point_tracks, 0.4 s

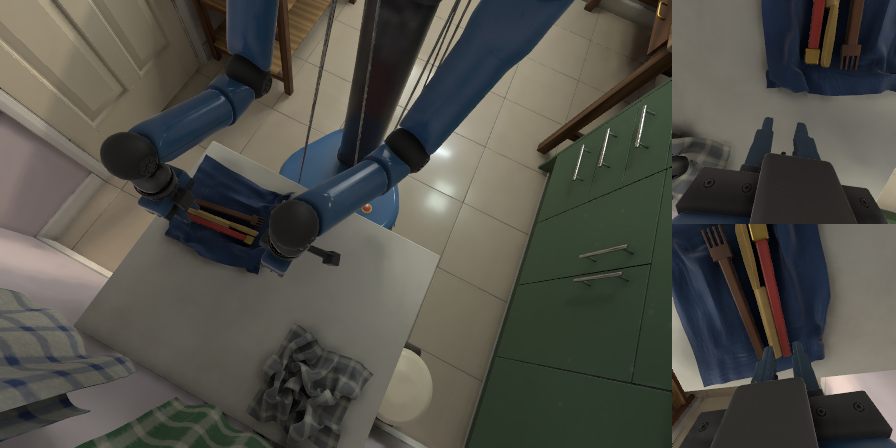R -335 -29 692, -4 35 94, -37 86 -34, 23. L -122 78 667, -26 35 90, 43 -79 43, 29. Base. Camera 1521, 8 -30 -95
0: (160.9, 185.9, 0.579)
1: (191.9, 202.3, 0.699)
2: (181.7, 218.5, 0.685)
10: (285.3, 243.2, 0.558)
11: (284.5, 249.7, 0.677)
12: (273.0, 268.6, 0.656)
base: (0.000, 0.000, 0.000)

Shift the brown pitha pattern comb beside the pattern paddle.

0: (171.4, 185.9, 0.582)
1: (200.0, 201.3, 0.702)
2: (190.4, 217.7, 0.688)
10: (285.2, 243.3, 0.559)
11: (284.4, 249.8, 0.677)
12: (272.8, 268.7, 0.656)
